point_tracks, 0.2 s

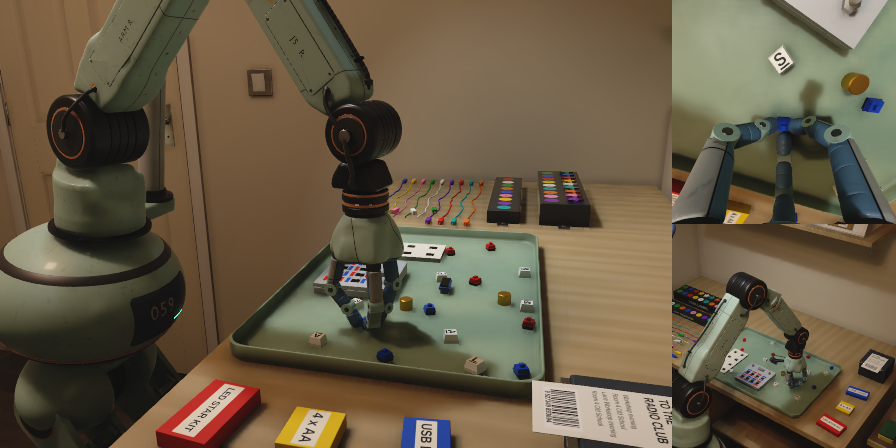R 43 128 767, 4 96 27, 94 6 -34, 10, tips 0 -15 145, 11 8 145, -9 5 143. Base. Camera 352, -4 -96 -27
0: (365.3, 233.0, 0.734)
1: (356.5, 317.0, 0.772)
2: (378.1, 319.7, 0.762)
3: (0.000, -0.015, 0.145)
4: (0.011, 0.008, 0.145)
5: (-0.009, 0.005, 0.143)
base: (0.000, 0.000, 0.000)

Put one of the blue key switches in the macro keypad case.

0: (365.1, 223.8, 0.732)
1: (359.9, 309.0, 0.768)
2: (374.2, 310.7, 0.761)
3: (0.000, -0.012, 0.144)
4: (0.009, 0.004, 0.143)
5: (-0.009, 0.006, 0.143)
